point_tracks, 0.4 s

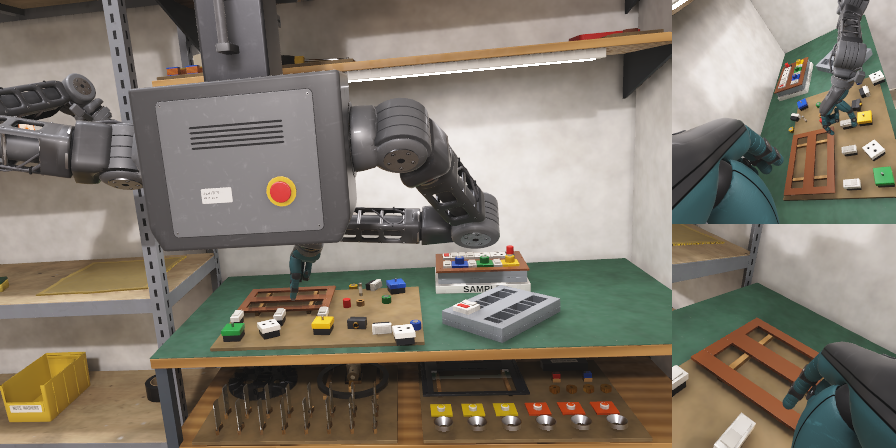R -107 166 1387, -18 97 18, -9 -20 98, 38, tips 15 10 124, 15 83 125, 7 44 74, -10 40 66. L -477 -117 1316, 7 97 22, -91 15 -38, 96, tips 15 12 123, 21 -106 124, 4 -106 125, -13 -107 122. Base. Camera 538, -8 -97 -21
0: (300.2, 243.0, 1.365)
1: (292.5, 292.6, 1.358)
2: (292.1, 285.4, 1.415)
3: (0.015, 0.010, 0.124)
4: (0.015, 0.083, 0.125)
5: (0.007, 0.044, 0.074)
6: (-0.010, 0.040, 0.066)
10: (127.0, 123.1, 1.289)
11: (108.8, 177.1, 1.294)
12: (160.0, 171.2, 1.338)
13: (0.015, 0.012, 0.123)
14: (0.021, -0.106, 0.124)
15: (0.004, -0.106, 0.125)
16: (-0.013, -0.107, 0.122)
base: (0.000, 0.000, 0.000)

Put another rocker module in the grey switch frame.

0: (263.8, 246.8, 1.374)
1: (251.6, 295.0, 1.372)
2: (256.0, 287.5, 1.428)
6: (-0.010, 0.040, 0.065)
10: (126.9, 123.1, 1.289)
11: (108.8, 177.1, 1.294)
12: (159.9, 171.2, 1.337)
